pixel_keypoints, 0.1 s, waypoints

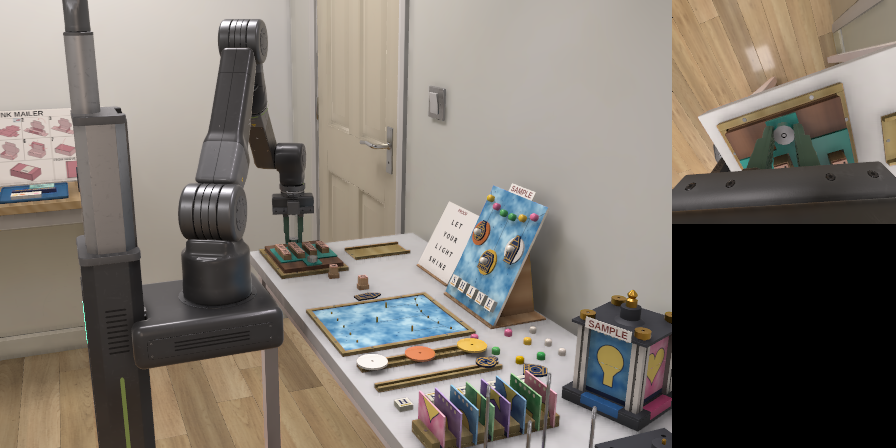R -116 37 2039, 1 96 29, 100 -3 9, 23. Base. Camera 653, -1 -96 -28

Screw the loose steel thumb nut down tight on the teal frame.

R456456499448519499467518499 B500500500
